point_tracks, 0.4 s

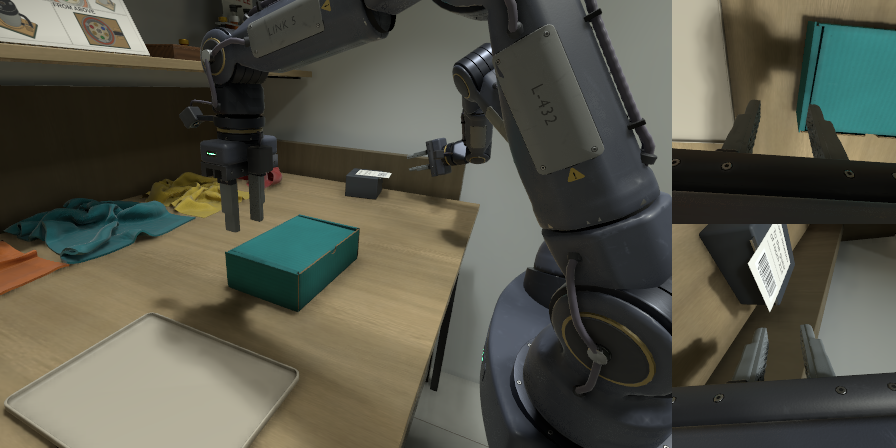R 253 -202 1197, -70 6 71, -21 -97 -13, 30. L -140 -9 557, -4 93 36, 47 -30 83, 44. Base. Camera 363, 4 -93 -36
0: (444.7, 154.8, 1.112)
1: (412.9, 169.3, 1.201)
2: (410.1, 154.3, 1.194)
10: (239.8, 137.8, 0.514)
11: (257.6, 211.3, 0.583)
12: (229.3, 223.3, 0.531)
base: (0.000, 0.000, 0.000)

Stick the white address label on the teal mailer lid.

0: (437.1, 164.4, 1.125)
1: (405.3, 175.2, 1.214)
2: (403.5, 160.2, 1.205)
10: (239.8, 137.6, 0.514)
11: (257.6, 211.2, 0.584)
12: (229.3, 223.1, 0.531)
